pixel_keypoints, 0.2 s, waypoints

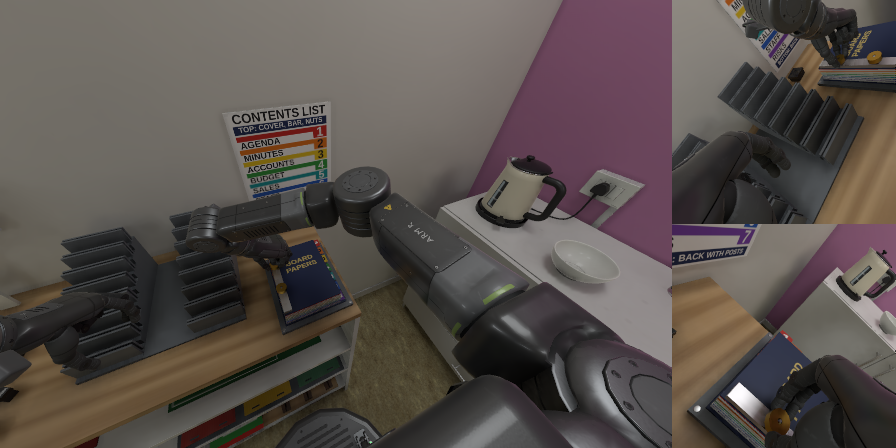R -170 110 619, -1 74 67, 84 -36 41, 18, tips 15 29 125, 23 62 126, 5 61 125, -10 43 56, -22 42 51. L -393 200 392, -1 74 67, -10 67 -74, 62, tips 15 -8 124, 24 -85 125, 6 -85 125, -10 -41 66, -21 -39 60. Base. Camera 577, 1 -74 -67

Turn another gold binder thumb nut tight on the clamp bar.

R429511501434560505442555496t502506499i500496499m500498499r500500500l501500500 L220617500254710495296633505t500500500i500500500m500500500r500500499l500500499 B500500500
